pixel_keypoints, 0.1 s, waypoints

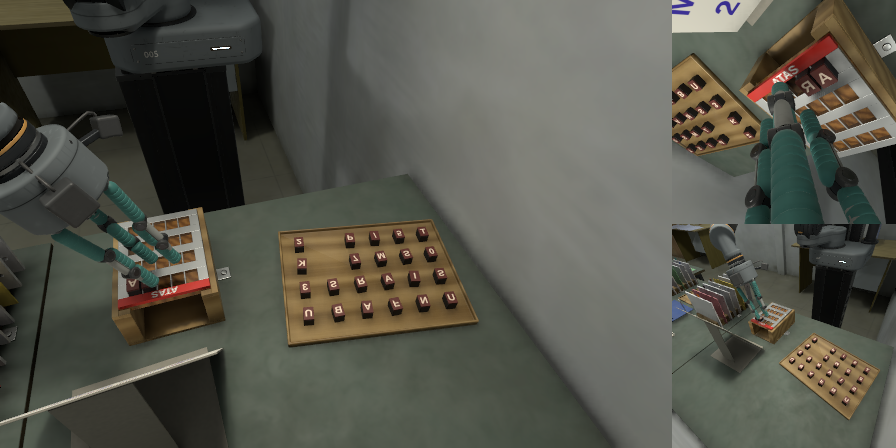R -239 51 541, 33 57 75, -89 45 4, 31. Camera 562, 5 -70 -71

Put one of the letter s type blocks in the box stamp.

R313455514391524512353553513
